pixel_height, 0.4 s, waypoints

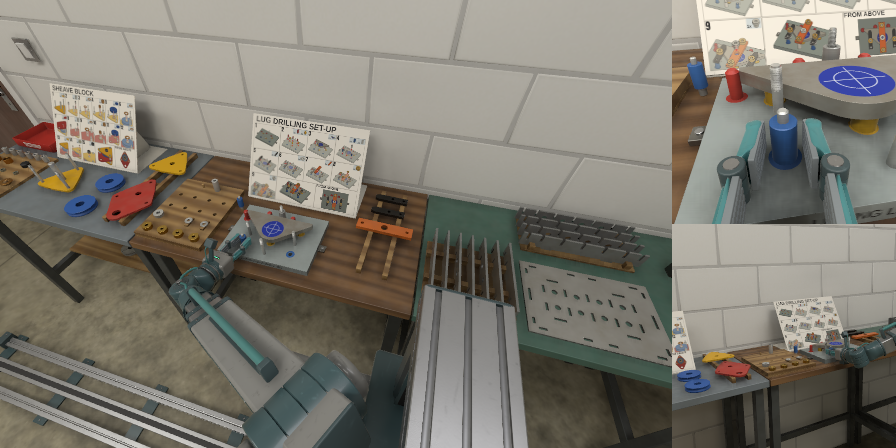R -295 743 648, 40 12 91, 92 0 -40, 28. Base. Camera 786, 0 72 70, 100 0 0

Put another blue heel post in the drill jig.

R236222111470498507500
